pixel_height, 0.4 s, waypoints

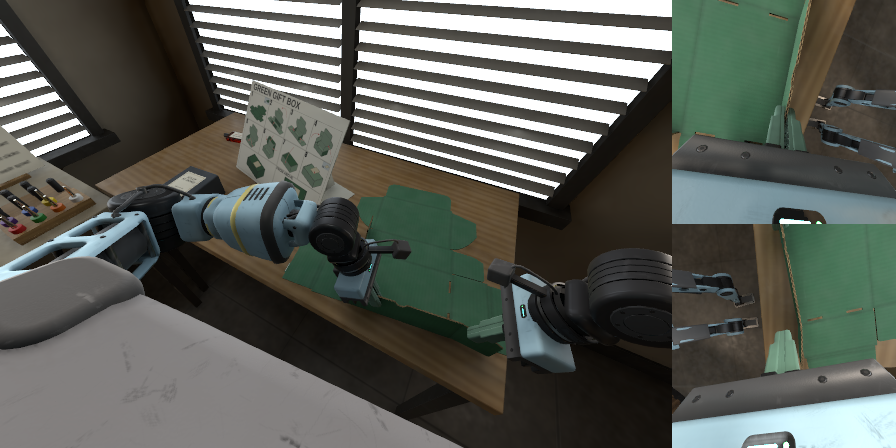R 235 420 132, -30 95 12, 34 -1 94, 0. L 81 470 216, 40 91 -15, -34 0 -94, 3. Base. Head 22 48. Camera 536, 0 74 67, 100 0 0

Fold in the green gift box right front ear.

R482355076497499494500 L375298066500500500498 B500500500
